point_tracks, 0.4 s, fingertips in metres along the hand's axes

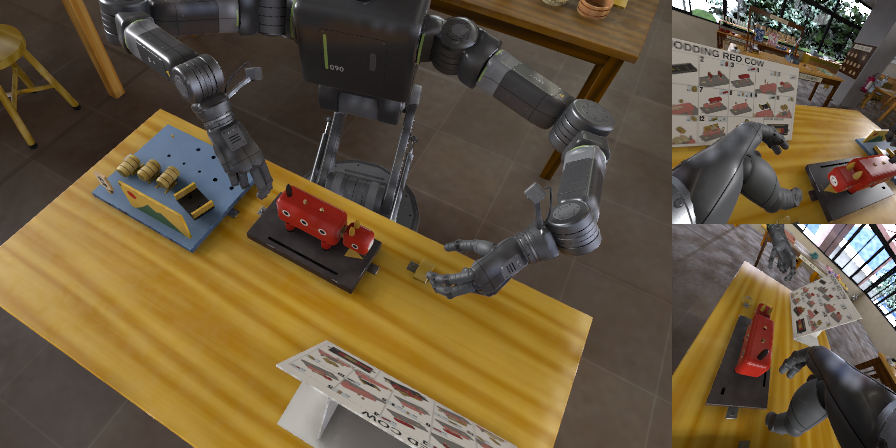R -169 -91 955, -1 54 84, 62 66 -42, 59, tips 15 10 124, 23 83 126, 6 84 125, -10 40 66, -22 39 59. L 195 71 850, -69 -1 72, 50 -73 47, 58, tips 15 -10 124, 24 -83 125, 6 -83 125, -10 -40 66, -22 -39 60. Base. Camera 900, 1 -55 -83
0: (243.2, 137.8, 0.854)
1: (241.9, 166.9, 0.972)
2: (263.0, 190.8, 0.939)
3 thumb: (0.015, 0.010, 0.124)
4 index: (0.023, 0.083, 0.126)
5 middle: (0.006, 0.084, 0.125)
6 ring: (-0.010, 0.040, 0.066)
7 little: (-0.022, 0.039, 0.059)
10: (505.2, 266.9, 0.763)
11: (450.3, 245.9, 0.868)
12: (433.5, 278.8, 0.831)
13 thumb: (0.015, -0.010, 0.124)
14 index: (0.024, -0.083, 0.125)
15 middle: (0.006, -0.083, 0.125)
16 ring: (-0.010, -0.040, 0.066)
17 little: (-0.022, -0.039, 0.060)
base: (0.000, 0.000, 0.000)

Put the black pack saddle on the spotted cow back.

0: (206.5, 152.5, 0.907)
1: (212.3, 183.0, 1.017)
2: (224.8, 197.2, 0.997)
3 thumb: (0.015, 0.025, 0.124)
4 index: (0.024, 0.070, 0.126)
5 middle: (0.006, 0.071, 0.125)
6 ring: (-0.010, 0.040, 0.065)
7 little: (-0.021, 0.039, 0.059)
10: (505.3, 267.1, 0.763)
11: (450.4, 246.0, 0.868)
12: (433.7, 279.0, 0.831)
13 thumb: (0.015, -0.011, 0.124)
16 ring: (-0.010, -0.040, 0.065)
